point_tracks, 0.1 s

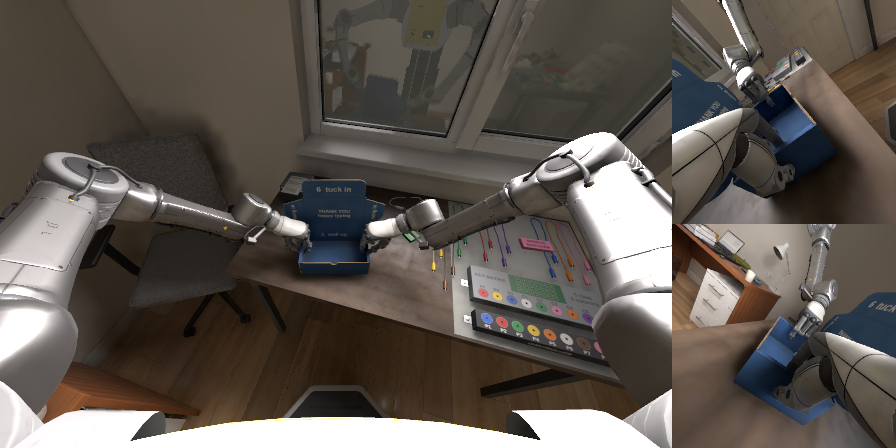R 108 92 797, -27 63 73, -96 -19 -20, 0, tips 17 43 133, 18 63 135, 7 48 68, -11 47 60. L -115 90 803, 14 64 75, -99 9 10, 0, tips 17 -40 131, 22 -59 133, 7 -49 63, -11 -46 60. Base. Head 0 49. Camera 707, 0 -66 -75
0: (380.9, 228.3, 0.710)
1: (369.0, 250.1, 0.799)
2: (363.6, 249.1, 0.795)
3: (0.017, 0.043, 0.133)
4: (0.018, 0.063, 0.135)
5: (0.007, 0.048, 0.068)
6: (-0.011, 0.047, 0.060)
10: (292.4, 227.1, 0.713)
11: (299.2, 249.1, 0.804)
12: (304.8, 248.6, 0.802)
13: (0.017, -0.040, 0.131)
14: (0.022, -0.059, 0.133)
15: (0.007, -0.049, 0.063)
16: (-0.011, -0.046, 0.060)
base: (0.000, 0.000, 0.000)
head: (-0.001, 0.849)

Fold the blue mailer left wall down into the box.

0: (380.6, 228.7, 0.713)
1: (368.8, 250.5, 0.801)
2: (363.2, 249.5, 0.797)
3: (0.020, 0.061, 0.126)
4: (0.021, 0.045, 0.127)
10: (295.4, 231.3, 0.728)
11: (300.5, 252.9, 0.818)
12: (306.1, 252.6, 0.817)
13: (0.019, -0.060, 0.124)
14: (0.021, -0.042, 0.125)
15: (0.007, -0.048, 0.068)
16: (-0.011, -0.046, 0.061)
head: (0.001, 0.849)
